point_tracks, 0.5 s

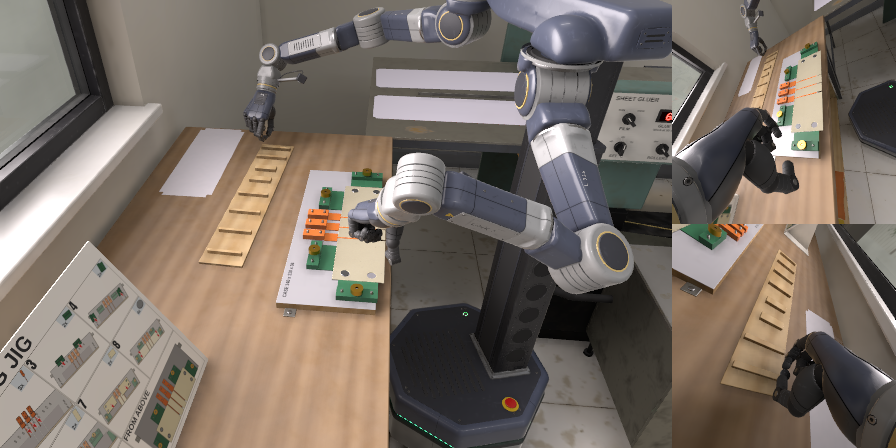R -210 -255 1541, -1 80 60, -35 56 -75, 3, tips 18 33 107, 19 58 108, 7 44 68, -10 41 60, -21 40 55. L 79 46 912, -1 80 60, 41 55 -73, 25, tips 16 -19 107, 16 -74 108, 6 -44 74, -10 -40 66, -21 -39 59. Base. Camera 1578, 1 -80 -60
0: (261.7, 100.2, 1.469)
1: (266.5, 136.4, 1.550)
2: (263.0, 139.7, 1.532)
3: (0.018, 0.033, 0.107)
4: (0.019, 0.058, 0.108)
5: (0.007, 0.044, 0.068)
6: (-0.010, 0.041, 0.060)
7: (-0.021, 0.040, 0.055)
10: (383.6, 192.5, 0.840)
11: (385.5, 256.6, 0.896)
12: (373.5, 241.8, 0.928)
13: (0.016, -0.019, 0.107)
14: (0.016, -0.074, 0.108)
15: (0.006, -0.044, 0.074)
16: (-0.010, -0.040, 0.066)
17: (-0.021, -0.039, 0.059)
base: (0.000, 0.000, 0.000)

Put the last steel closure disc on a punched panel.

0: (261.2, 93.1, 1.454)
1: (265.9, 130.2, 1.534)
2: (262.9, 133.0, 1.519)
3: (0.018, 0.035, 0.105)
4: (0.019, 0.054, 0.106)
5: (0.007, 0.044, 0.067)
10: (383.6, 192.4, 0.840)
11: (385.5, 256.6, 0.896)
12: (373.5, 241.7, 0.929)
14: (0.016, -0.075, 0.107)
